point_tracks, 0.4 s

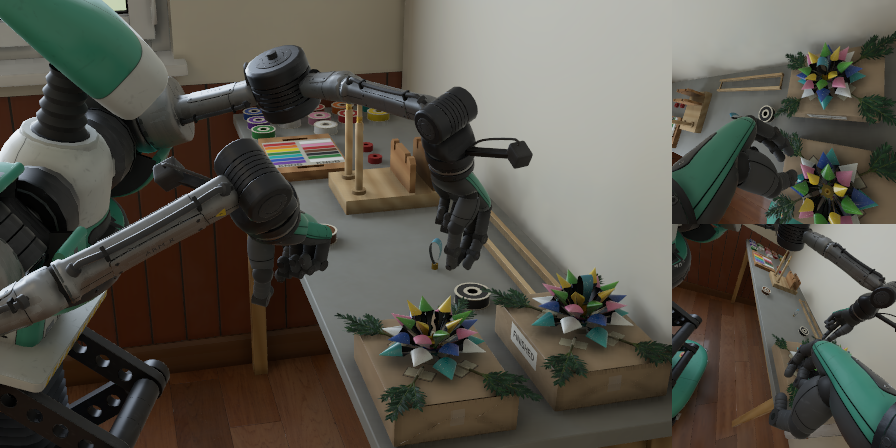R -69 77 1079, -7 87 50, 35 -44 83, 13, tips 17 27 106, 17 66 108, 6 44 74, -10 40 66, -22 39 59. L 169 48 1312, -20 96 20, -54 6 -84, 18, tips 15 -31 125, 24 -63 126, 6 -63 126, -10 -40 66, -21 -39 59. Base. Camera 774, 0 -91 -42
0: (278.5, 198.2, 1.019)
1: (268.7, 298.2, 1.065)
2: (280.2, 283.7, 1.092)
3: (0.017, 0.027, 0.106)
4: (0.017, 0.066, 0.108)
5: (0.006, 0.044, 0.074)
6: (-0.010, 0.040, 0.066)
7: (-0.022, 0.039, 0.059)
10: (476.8, 173.6, 1.289)
11: (450.9, 258.9, 1.296)
12: (462.7, 256.4, 1.328)
13: (0.015, -0.031, 0.125)
14: (0.024, -0.063, 0.126)
15: (0.006, -0.063, 0.126)
16: (-0.010, -0.040, 0.066)
17: (-0.021, -0.039, 0.059)
base: (0.000, 0.000, 0.000)

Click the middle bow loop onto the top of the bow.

0: (278.6, 198.4, 1.019)
1: (268.8, 298.4, 1.065)
2: (280.3, 283.9, 1.092)
3: (0.017, 0.028, 0.107)
7: (-0.021, 0.039, 0.059)
10: (477.4, 172.7, 1.288)
11: (450.2, 258.2, 1.293)
12: (464.5, 255.3, 1.331)
13: (0.015, -0.020, 0.126)
14: (0.023, -0.076, 0.128)
15: (0.006, -0.054, 0.117)
17: (-0.022, -0.039, 0.059)
